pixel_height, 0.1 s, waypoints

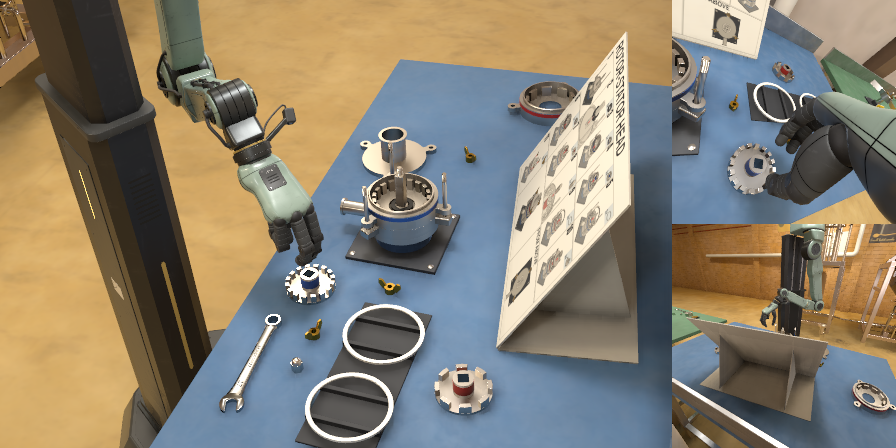R -164 1009 1231, 0 100 0, 54 0 -84, 42, tips 20 26 148, 31 87 150, 8 87 150, -13 48 80. Base. Camera 1110, -6 62 78, 100 9 0

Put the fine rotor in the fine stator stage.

R305257069500499500501t500500500i500500501r500500500 B500500501
